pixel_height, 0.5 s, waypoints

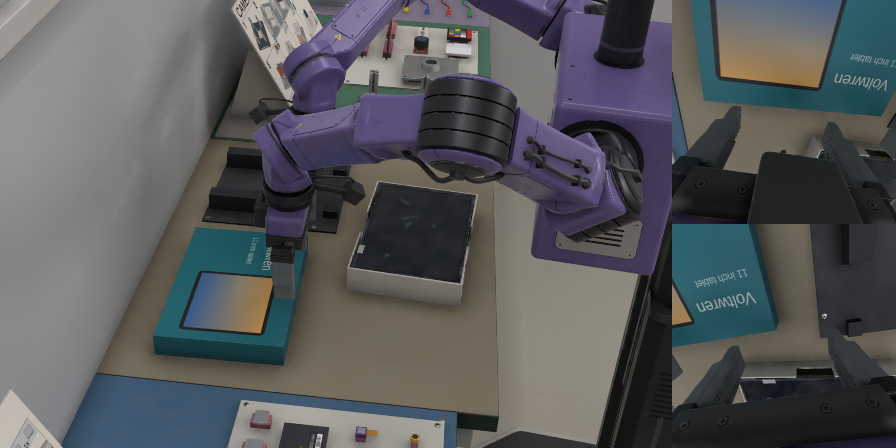R -15 822 1311, 0 100 -10, 13 10 99, 94. L -41 821 1125, 2 99 11, 13 -11 99, 94. Base. Camera 919, 2 55 83, 100 -3 0

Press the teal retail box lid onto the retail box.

R247220079494496502500 L221297080506496500500 B500500500
